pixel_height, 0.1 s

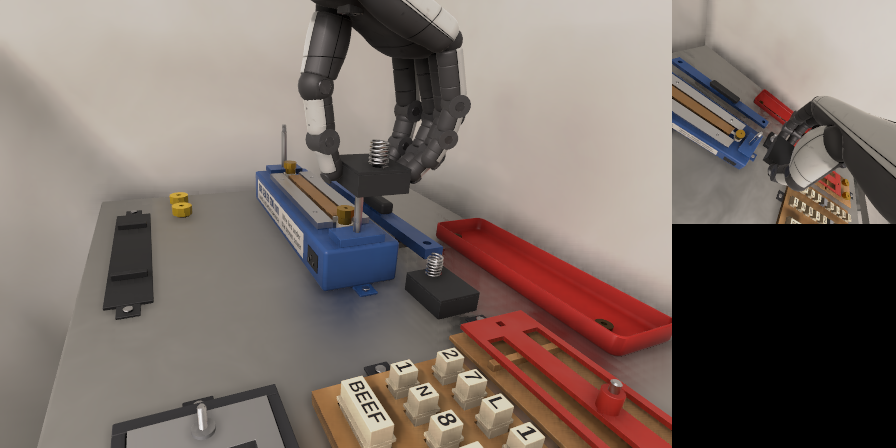R 35 99 419, 0 100 0, 90 0 44, 49, tips 22 30 177, 30 101 178, 6 99 178, -17 97 173, -39 99 155. Base. Camera 266, 2 38 93, 100 -5 0

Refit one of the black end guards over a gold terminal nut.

R359141176500500500486t499517497i500490498m500495499r500497499l500500500 B500500500
